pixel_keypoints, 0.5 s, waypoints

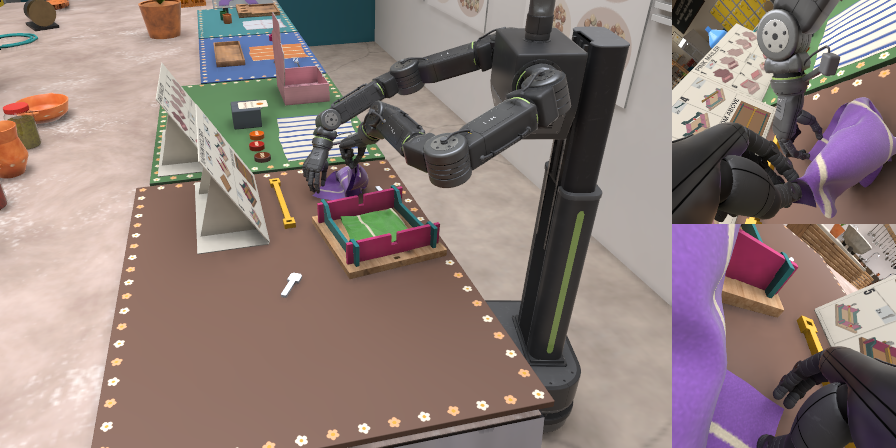R -51 -116 1771, 2 85 52, -43 48 -77, 32, tips 13 17 104, 20 62 105, 5 62 105, -8 33 56, -18 33 50. L 50 -168 1618, -3 83 56, 79 36 -49, 0, tips 16 -39 103, 20 -51 104, 5 -39 105, -8 -36 47, -18 -35 43. Base. Camera 851, -2 -85 -52

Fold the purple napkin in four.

R481397505486444505479455505t500500500i500500500m500500500l500500500 L519351500t499481490i499508497m499510494r500501500l501501501 B500500500
